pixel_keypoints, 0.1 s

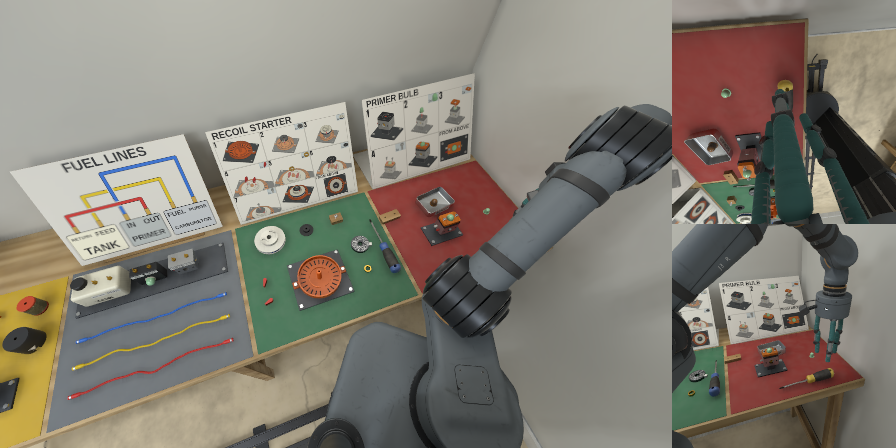R 545 4 787, -1 54 84, 84 46 -28, 52. Camera 773, 0 -54 -84

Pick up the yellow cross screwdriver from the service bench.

R715473529676499527701519523
